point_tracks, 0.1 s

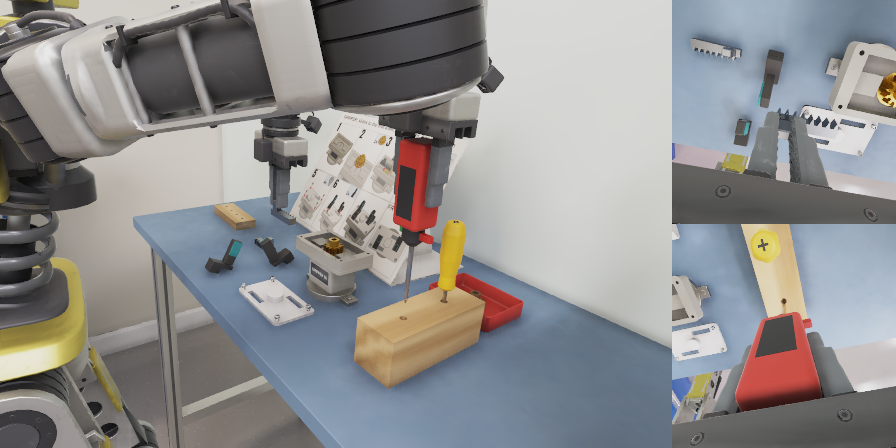R 100 -40 569, -4 93 36, 60 31 -73, 42. L -105 -45 860, -6 94 35, 59 32 -74, 11. Base. Camera 1256, 6 -94 -35
0: (428.0, 88.3, 0.526)
1: (398.8, 183.6, 0.592)
2: (435.9, 196.8, 0.547)
10: (279.5, 133.7, 0.818)
11: (282.3, 201.2, 0.848)
12: (273.8, 196.5, 0.871)
base: (0.000, 0.000, 0.000)

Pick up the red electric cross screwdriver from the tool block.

0: (427.6, 87.4, 0.525)
1: (401.3, 183.8, 0.588)
2: (432.3, 194.9, 0.550)
10: (300.6, 142.3, 0.791)
11: (301.8, 210.9, 0.825)
12: (295.8, 207.7, 0.840)
